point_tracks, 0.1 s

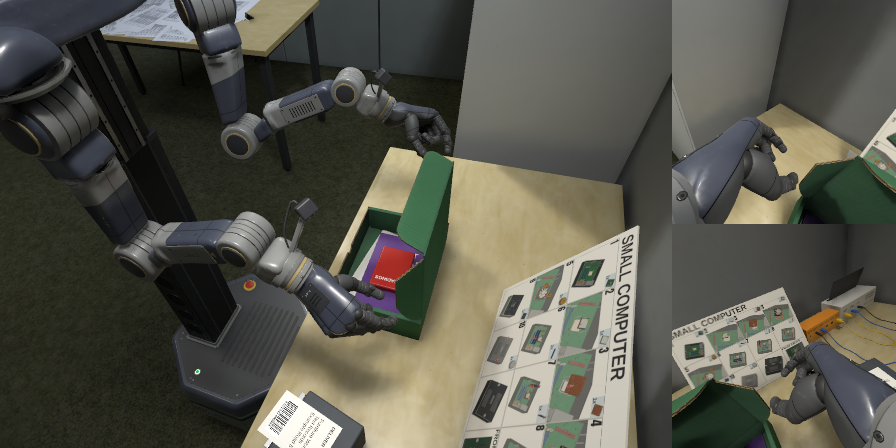R 75 130 675, 79 20 58, 33 66 -67, 20, tips 15 23 124, 15 72 125, 7 43 72, -10 41 63, -21 39 58. L 218 -153 924, 43 90 -3, -87 41 -28, 20, tips 15 -23 124, 15 -72 125, 7 -43 73, -10 -39 64, -22 -39 58. Base. Camera 786, -9 -68 -73
0: (321.4, 298.9, 0.604)
1: (377.9, 296.1, 0.688)
2: (388.1, 316.0, 0.661)
3: (0.015, 0.023, 0.124)
4: (0.015, 0.072, 0.125)
5: (0.007, 0.043, 0.072)
6: (-0.010, 0.041, 0.063)
7: (-0.021, 0.039, 0.058)
10: (411.9, 102.1, 0.928)
11: (428.8, 155.2, 0.918)
12: (443.7, 148.4, 0.929)
13: (0.015, -0.023, 0.124)
14: (0.015, -0.072, 0.125)
15: (0.007, -0.043, 0.073)
16: (-0.010, -0.039, 0.064)
17: (-0.022, -0.039, 0.058)
base: (0.000, 0.000, 0.000)

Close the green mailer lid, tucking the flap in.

0: (323.1, 306.0, 0.594)
1: (378.3, 301.7, 0.681)
2: (389.6, 322.1, 0.654)
3: (0.015, 0.022, 0.124)
5: (0.007, 0.043, 0.074)
6: (-0.010, 0.041, 0.064)
7: (-0.021, 0.039, 0.059)
10: (416.2, 99.4, 0.930)
11: (431.7, 152.8, 0.922)
12: (447.0, 146.2, 0.932)
15: (0.006, -0.044, 0.074)
16: (-0.010, -0.040, 0.065)
17: (-0.021, -0.039, 0.059)
